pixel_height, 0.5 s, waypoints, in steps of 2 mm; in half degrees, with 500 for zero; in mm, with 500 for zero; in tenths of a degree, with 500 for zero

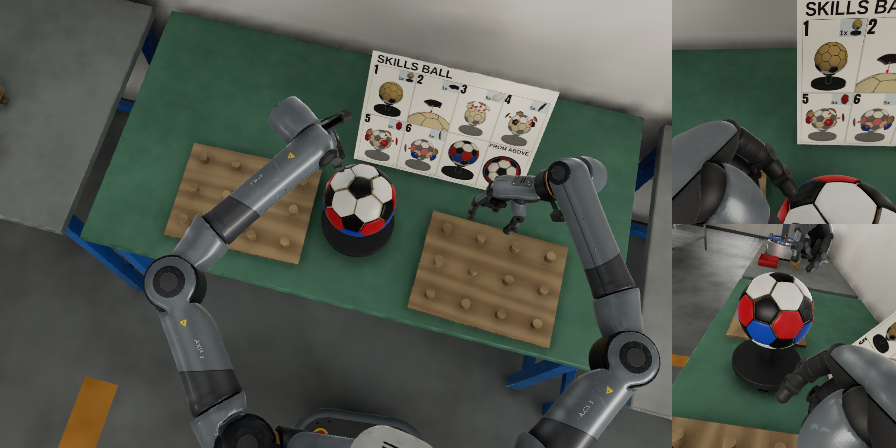R 331 1342 472, -22 91 -36, -86 0 52, 41, tips 16 7 123, 27 85 125, 6 44 75, -13 40 67. L 5 1280 582, 43 81 -40, 15 -50 -85, 10, tips 17 -28 123, 25 -65 125, 6 -44 74, -13 -41 66. Base. Camera 2334, 0 95 33, 100 0 0

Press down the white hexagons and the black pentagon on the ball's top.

R490219495500500500499t500500500i500500500m500500500r500500500 L333171517505493490499t500499500i500501500m500500501r500500501 B500500500
